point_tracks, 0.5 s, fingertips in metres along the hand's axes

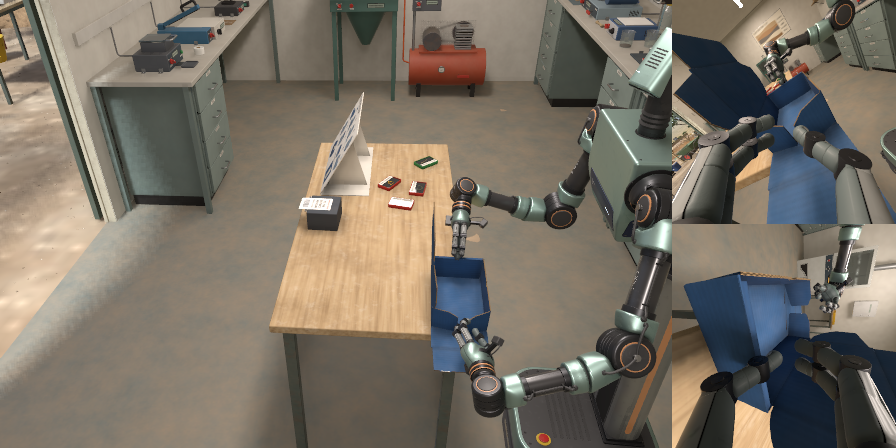R 371 93 1718, -18 86 -48, -12 -50 -85, 13, tips 0 -11 142, 12 20 147, -12 19 146. L 350 274 1466, 4 -47 88, 81 54 25, 20, tips 0 19 145, 12 -18 146, -12 -18 147. Base. Camera 1955, -4 -83 -56
0: (459.4, 219.9, 1.776)
1: (456.2, 256.0, 1.733)
2: (456.9, 251.1, 1.704)
3 thumb: (0.000, -0.011, 0.142)
4 index: (0.012, 0.020, 0.147)
5 middle: (-0.012, 0.019, 0.146)
10: (477.9, 360.0, 1.360)
11: (475.1, 332.2, 1.471)
12: (463.7, 324.7, 1.461)
13 thumb: (0.000, 0.019, 0.145)
14 index: (0.012, -0.018, 0.146)
15 middle: (-0.012, -0.018, 0.147)
base: (0.000, 0.000, 0.000)

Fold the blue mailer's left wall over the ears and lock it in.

0: (459.2, 222.4, 1.779)
1: (455.9, 260.7, 1.748)
2: (457.1, 251.3, 1.694)
3 thumb: (0.000, -0.041, 0.148)
4 index: (0.012, 0.019, 0.147)
5 middle: (-0.012, 0.020, 0.147)
10: (477.9, 360.5, 1.360)
11: (475.3, 332.7, 1.470)
12: (463.8, 325.2, 1.461)
15 middle: (-0.012, -0.017, 0.147)
base: (0.000, 0.000, 0.001)
